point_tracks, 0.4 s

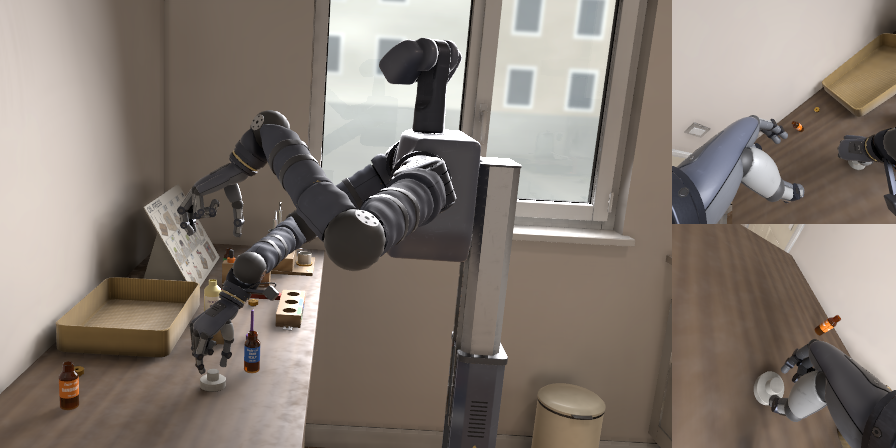R -265 303 1454, -5 97 22, -72 12 -69, 23, tips 15 20 124, 15 74 125, 6 43 75, -10 40 66, -21 39 59. L -234 9 1294, -5 97 22, 100 6 -3, 73, tips 15 -3 125, 24 -91 126, 7 -91 125, -10 -40 66, -22 -39 60. Base. Camera 682, 6 -97 -22
0: (212.5, 310.9, 1.427)
1: (220.2, 360.9, 1.469)
2: (203.3, 366.2, 1.439)
3: (0.015, 0.020, 0.124)
4: (0.015, 0.074, 0.125)
5: (0.006, 0.043, 0.075)
6: (-0.010, 0.040, 0.066)
7: (-0.021, 0.039, 0.059)
10: (213.8, 165.6, 1.267)
11: (237.2, 229.2, 1.292)
12: (189.2, 226.3, 1.295)
13: (0.015, -0.003, 0.125)
14: (0.024, -0.091, 0.126)
15: (0.007, -0.091, 0.125)
16: (-0.010, -0.040, 0.066)
17: (-0.022, -0.039, 0.060)
base: (0.000, 0.000, 0.000)

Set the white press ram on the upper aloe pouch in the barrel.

0: (212.4, 318.7, 1.431)
1: (218.2, 368.9, 1.470)
2: (205.1, 373.1, 1.446)
3: (0.015, 0.026, 0.124)
4: (0.015, 0.065, 0.126)
5: (0.006, 0.044, 0.075)
6: (-0.010, 0.039, 0.066)
7: (-0.021, 0.039, 0.060)
10: (213.9, 165.6, 1.267)
11: (237.5, 229.2, 1.292)
12: (189.1, 226.3, 1.295)
13: (0.015, -0.002, 0.125)
17: (-0.021, -0.039, 0.059)
